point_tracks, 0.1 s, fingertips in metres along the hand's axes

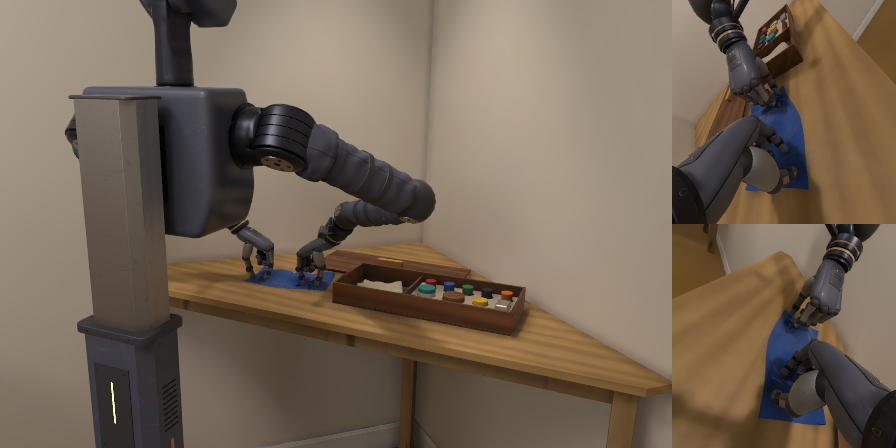R -70 157 1615, -1 97 24, -89 -12 45, 12, tips 15 28 124, 15 66 125, 6 44 73, -10 40 66, -21 39 60. L -215 141 1656, -1 97 24, -99 -4 11, 13, tips 15 -27 124, 15 -66 125, 7 -43 70, -10 -41 62, -22 -40 57. Base. Camera 550, 1 -97 -24
0: (309.5, 238.1, 1.586)
1: (314.6, 281.2, 1.607)
2: (304.6, 279.3, 1.622)
3 thumb: (0.015, 0.028, 0.124)
4 index: (0.015, 0.066, 0.125)
5 middle: (0.006, 0.044, 0.073)
6 ring: (-0.010, 0.040, 0.066)
7 little: (-0.021, 0.039, 0.060)
10: (257.6, 232.0, 1.627)
11: (252.9, 272.9, 1.657)
12: (264.2, 273.4, 1.654)
13 thumb: (0.015, -0.027, 0.124)
14 index: (0.015, -0.066, 0.125)
15 middle: (0.007, -0.043, 0.070)
16 ring: (-0.010, -0.041, 0.062)
17 little: (-0.022, -0.040, 0.057)
base: (0.000, 0.000, 0.000)

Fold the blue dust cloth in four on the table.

0: (310.5, 238.6, 1.585)
1: (316.8, 282.0, 1.604)
2: (304.3, 279.7, 1.622)
3 thumb: (0.015, 0.022, 0.124)
4 index: (0.015, 0.070, 0.125)
5 middle: (0.006, 0.044, 0.075)
10: (256.6, 232.0, 1.627)
11: (250.9, 272.8, 1.658)
12: (264.3, 273.5, 1.654)
13 thumb: (0.015, -0.023, 0.124)
14 index: (0.016, -0.070, 0.125)
15 middle: (0.007, -0.043, 0.072)
16 ring: (-0.010, -0.041, 0.064)
17 little: (-0.022, -0.040, 0.059)
